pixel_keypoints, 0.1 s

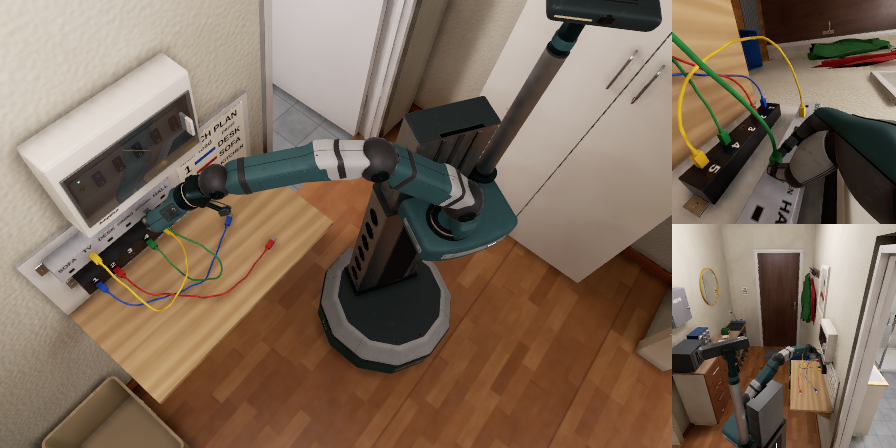R -448 -19 1246, -59 -7 80, -62 67 -40, 4, tips 17 33 124, 16 59 125, 7 45 62. Base. Camera 1373, 11 -48 -87

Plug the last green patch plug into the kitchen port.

R332490501319482500314489502t500511497i502488496m500500500 B500500500
